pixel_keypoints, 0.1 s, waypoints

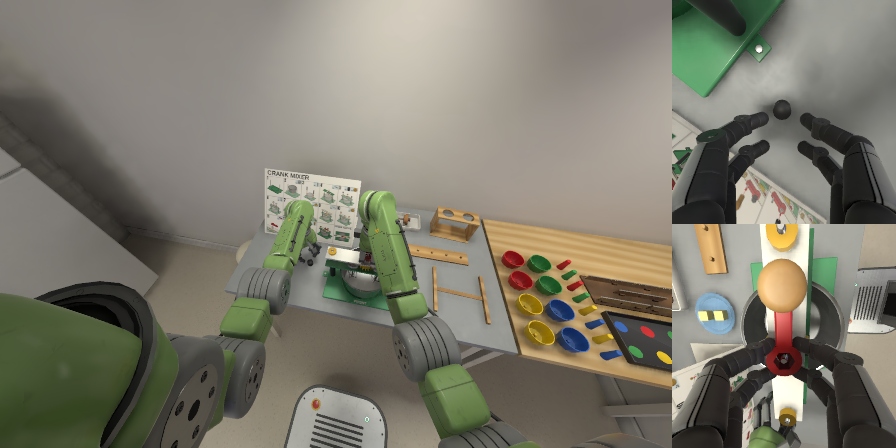R 109 101 756, 3 56 82, -21 81 -55, 16, tips 18 -16 145, 18 16 145, -18 16 146, -18 -16 146. L -121 127 930, 0 66 75, -85 40 -35, 34, tips 19 25 146, 18 -25 147, -18 -25 147, -18 25 147. Base. Camera 836, 0 -66 -75

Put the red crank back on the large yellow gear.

R535511512532539498530547508t500511496i502485494m502483493r502517493 L467517501465547503475541498t500499499i500500500m500500500r500500500 B500500500
